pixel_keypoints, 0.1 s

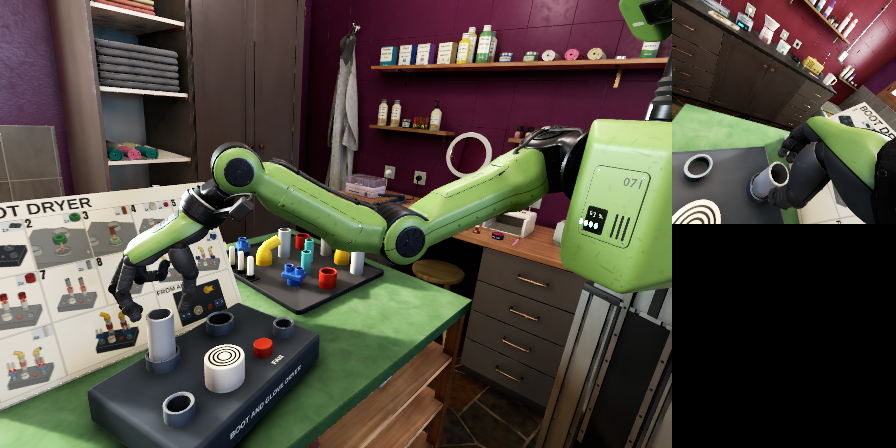R -246 116 509, -9 95 30, -93 3 -36, 45, tips 15 17 125, 24 76 125, 6 76 125, -10 40 66. Base. Camera 431, 7 -95 -30

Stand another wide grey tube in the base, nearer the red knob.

R317470483346592483298598486t500499500i500500500m500500500r500500500 B500500500
